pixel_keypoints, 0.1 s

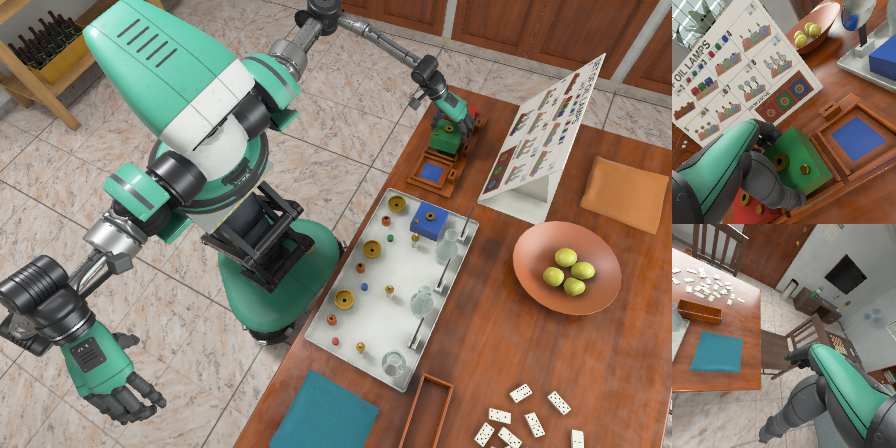R -309 238 657, 10 47 88, 53 72 -44, 96, tips 15 -12 123, 21 106 124, 4 106 125, -13 107 122, -28 104 102. L 348 -283 1255, 11 45 89, -86 -41 31, 78, tips 16 0 125, 20 -93 125, 4 -93 125, -13 -92 121, -28 -89 109. Base. Camera 1092, -10 -47 -88

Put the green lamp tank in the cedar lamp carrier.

R264698500t500500500i500500500r500500500 L615325500598356500623369502t499466498i501519500m500509499r500506500l500500500 B500500500
